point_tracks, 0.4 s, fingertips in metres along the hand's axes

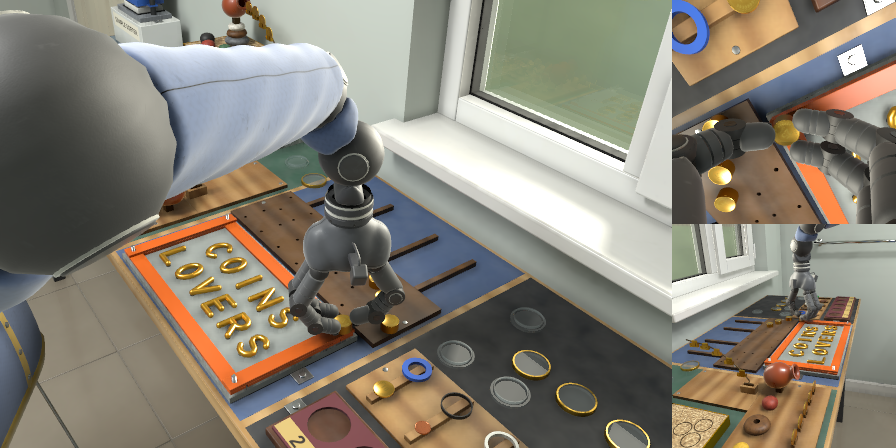R 11 137 891, -2 83 55, -99 4 -10, 13, tips 0 -19 158, 15 17 160, -15 16 160. Base. Camera 623, 2 -84 -55
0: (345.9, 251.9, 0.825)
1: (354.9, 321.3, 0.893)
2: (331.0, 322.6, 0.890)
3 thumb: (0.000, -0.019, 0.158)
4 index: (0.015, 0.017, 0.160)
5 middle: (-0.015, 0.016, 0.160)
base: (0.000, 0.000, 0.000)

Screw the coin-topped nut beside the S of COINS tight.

0: (345.3, 252.9, 0.825)
1: (348.1, 326.1, 0.886)
2: (336.1, 319.8, 0.896)
3 thumb: (0.000, -0.006, 0.151)
4 index: (0.015, 0.005, 0.154)
5 middle: (-0.015, 0.005, 0.154)
